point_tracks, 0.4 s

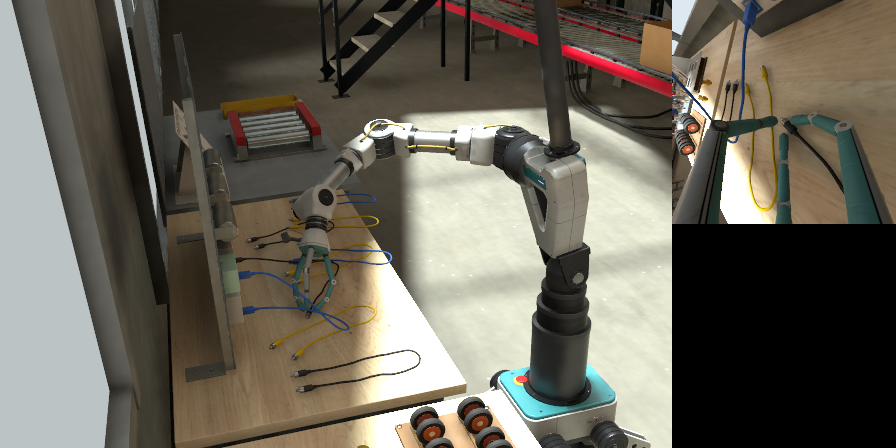R -69 208 1816, -8 93 -37, 17 38 91, 23, tips 0 -18 199, 16 9 199, -16 9 199. Base. Camera 986, -7 -90 -43
0: (312.2, 260.4, 1.860)
1: (306.0, 302.9, 1.796)
2: (309.5, 307.6, 1.835)
3: (0.000, -0.018, 0.199)
4: (0.016, 0.009, 0.199)
5: (-0.016, 0.009, 0.199)
base: (0.000, 0.000, 0.000)

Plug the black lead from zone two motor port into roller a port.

0: (312.7, 265.9, 1.865)
1: (306.9, 309.0, 1.805)
2: (309.6, 312.5, 1.836)
3: (0.000, -0.014, 0.199)
4: (0.011, 0.006, 0.199)
5: (-0.011, 0.006, 0.200)
